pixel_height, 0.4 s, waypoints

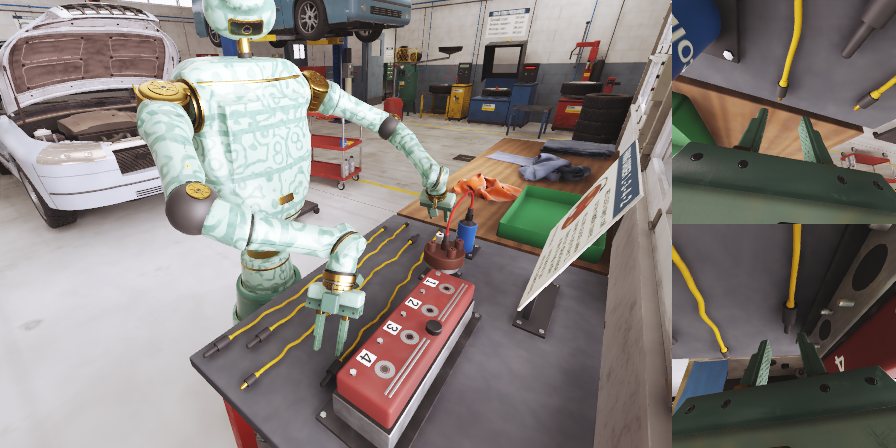R -28 519 457, -18 86 -48, 94 1 -33, 36. L 364 519 1036, 29 87 40, -83 1 56, 42. Base. Camera 588, -1 46 89, 100 2 0

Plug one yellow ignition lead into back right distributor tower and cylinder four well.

R329348064500499499500 L438217064500500500500 B500500500
